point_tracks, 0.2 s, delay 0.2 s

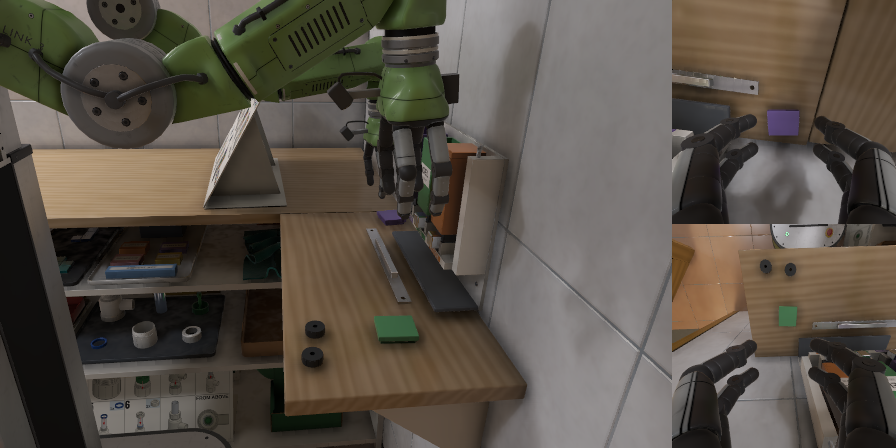R 91 -37 559, 7 90 42, -12 -41 90, 58, tips 18 -37 146, 18 37 146, -18 37 146, -18 -39 147. L 104 -84 1000, 6 91 41, -23 -39 89, 64, tips 18 41 146, 18 -38 146, -18 -39 146, -18 44 147. Base. Camera 404, 2 -92 -40
0: (409.4, 90.2, 0.509)
1: (419.1, 204.4, 0.524)
2: (402.0, 181.4, 0.595)
3: (0.018, -0.037, 0.146)
4: (0.018, 0.037, 0.146)
5: (-0.018, 0.037, 0.146)
6: (-0.018, -0.039, 0.147)
10: (382.1, 128.7, 0.950)
11: (377.2, 178.0, 1.037)
12: (389.9, 190.2, 0.962)
13: (0.018, 0.041, 0.146)
14: (0.018, -0.038, 0.146)
15: (-0.018, -0.039, 0.146)
16: (-0.018, 0.044, 0.147)
base: (0.000, 0.000, 0.000)

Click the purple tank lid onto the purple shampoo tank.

0: (396.2, 123.4, 0.473)
1: (406.7, 245.3, 0.486)
2: (389.9, 216.0, 0.558)
3: (0.018, -0.038, 0.146)
4: (0.018, 0.038, 0.146)
5: (-0.018, 0.036, 0.146)
6: (-0.018, -0.037, 0.146)
10: (388.5, 148.0, 0.968)
11: (383.1, 194.4, 1.057)
12: (397.6, 208.3, 0.979)
13: (0.018, 0.042, 0.147)
14: (0.018, -0.042, 0.147)
15: (-0.018, -0.042, 0.146)
16: (-0.018, 0.042, 0.147)
